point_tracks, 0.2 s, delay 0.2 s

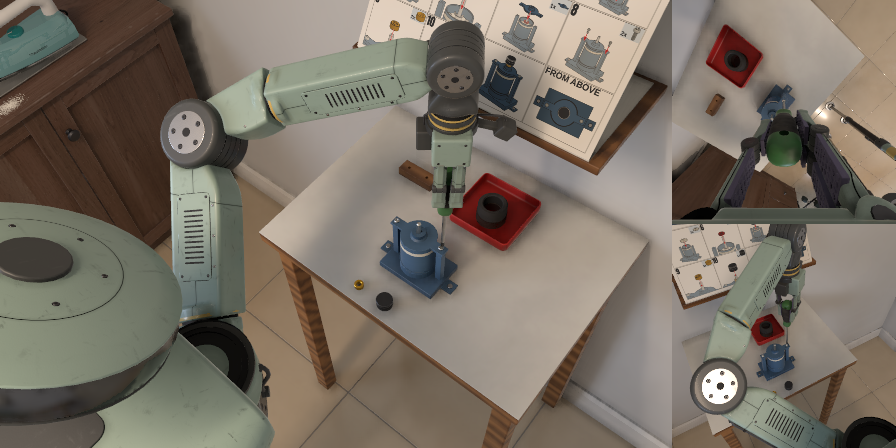R 167 -56 989, 9 58 81, -7 82 -57, 31. Base. Camera 1064, -10 -58 -81
0: (450.0, 130.8, 0.892)
1: (445.7, 172.8, 1.004)
2: (446.5, 199.3, 0.975)
base: (0.000, 0.000, 0.000)

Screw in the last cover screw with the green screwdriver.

0: (449.4, 130.0, 0.892)
1: (440.2, 182.1, 0.994)
2: (451.3, 188.2, 0.986)
